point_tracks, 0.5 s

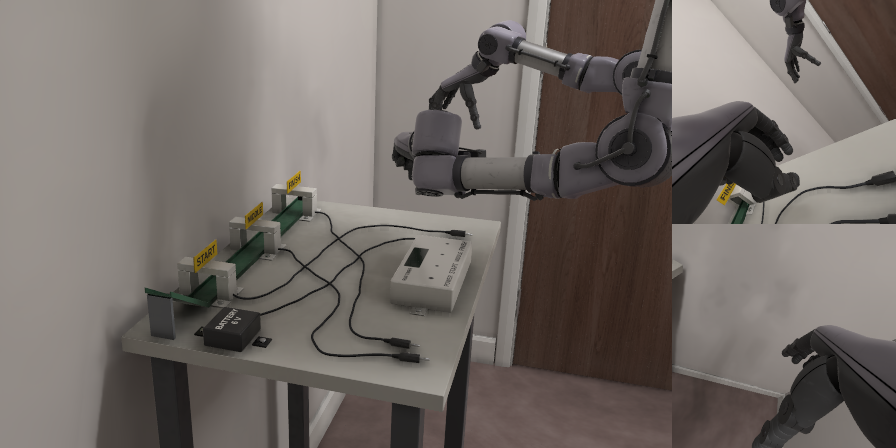R 277 -242 1749, 0 93 37, -81 -22 54, 96, tips 15 -12 123, 26 105 124, 5 106 125, -16 106 122, -40 102 103. L 155 -81 1397, -9 69 71, 3 72 -69, 23, tips 15 -28 124, 22 -66 125, 5 -66 125, -11 -40 66, -27 -37 59. Base. Camera 556, 0 -93 -37
0: (456.3, 68.4, 1.705)
1: (475.8, 123.3, 1.718)
2: (431.3, 116.3, 1.780)
3: (0.015, -0.012, 0.123)
4: (0.026, 0.105, 0.124)
5: (0.005, 0.106, 0.125)
6: (-0.016, 0.106, 0.122)
7: (-0.040, 0.102, 0.103)
10: (429.1, 129.7, 1.311)
11: (418.9, 187.7, 1.382)
12: (416.4, 172.1, 1.412)
13: (0.015, -0.028, 0.124)
14: (0.022, -0.066, 0.125)
15: (0.005, -0.066, 0.125)
16: (-0.011, -0.040, 0.066)
17: (-0.027, -0.037, 0.059)
base: (0.000, 0.000, 0.000)

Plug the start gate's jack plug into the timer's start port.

0: (456.3, 68.3, 1.705)
1: (475.8, 123.3, 1.718)
2: (431.3, 116.3, 1.781)
10: (454.6, 142.4, 1.373)
11: (451.5, 207.4, 1.399)
12: (454.5, 199.5, 1.438)
13: (0.015, -0.027, 0.125)
14: (0.022, -0.066, 0.126)
17: (-0.027, -0.037, 0.060)
